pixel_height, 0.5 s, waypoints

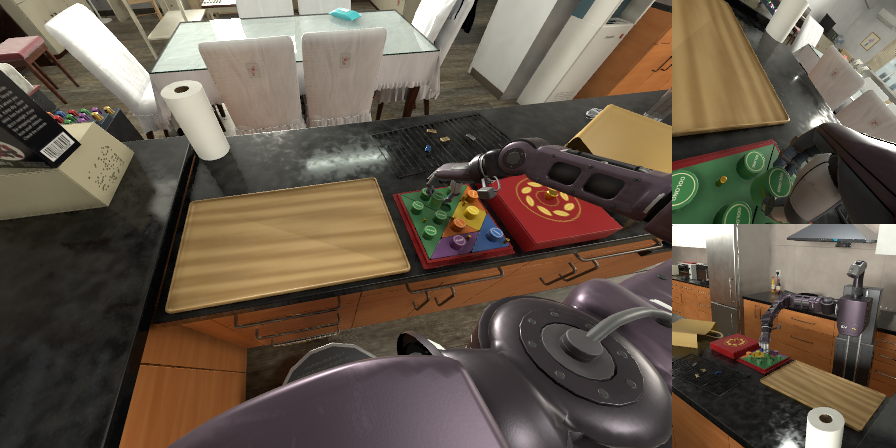R 266 453 398, 0 100 -1, -69 0 72, 26, tips 12 19 104, 20 57 105, 6 57 105, -8 34 48, -18 34 43. Base. Head -19 56. Camera 546, 0 83 56, 100 0 0

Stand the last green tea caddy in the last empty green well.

R453193079501506499485t501512497i499494498m500495498r500500501l500500500 B500500500
